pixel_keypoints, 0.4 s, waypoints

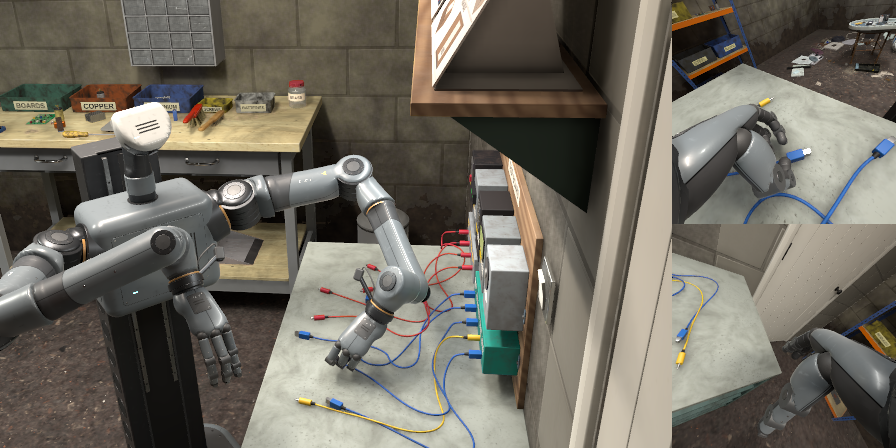R -222 248 1310, 3 89 45, 57 35 -74, 96, tips 17 -13 122, 29 106 123, 6 107 125, -18 107 121. L 15 302 1580, -23 67 71, 56 -50 66, 9, tips 17 -29 107, 26 -64 109, 6 -44 75, -13 -40 67. Base. Camera 1002, -3 -89 -45

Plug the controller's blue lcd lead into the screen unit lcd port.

R374615500 L518661510506700507501709509t500500500i500500500m500500500r500500500 B500500500
